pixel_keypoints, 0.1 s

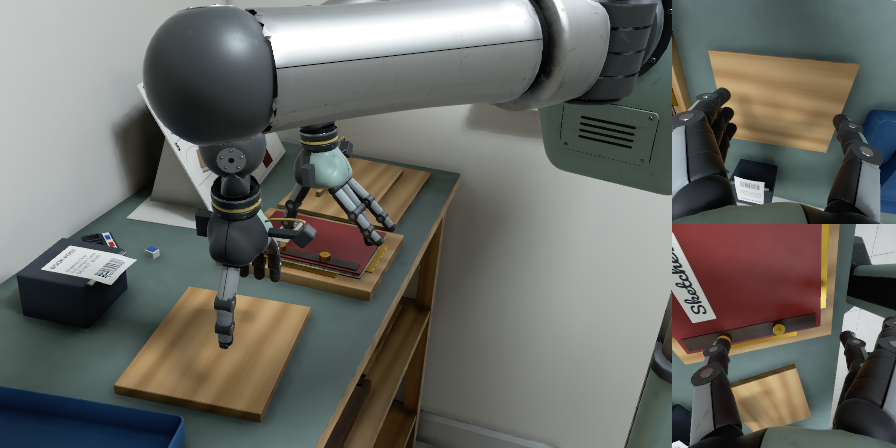R -14 13 1211, 7 91 40, 91 10 -40, 126, tips 0 -75 145, 23 103 129, 0 73 147, -23 98 133. L -122 101 976, -2 82 57, -23 55 -80, 118, tips 0 69 145, 23 -67 147, 0 -67 147, -23 -67 147. Base. Camera 654, 5 -89 -46

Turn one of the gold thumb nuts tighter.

R481408500449506494527513509t500508500i500500501m500492500r500504496 L402501500388666498423564502t500500500i500500500m500500500r500500500
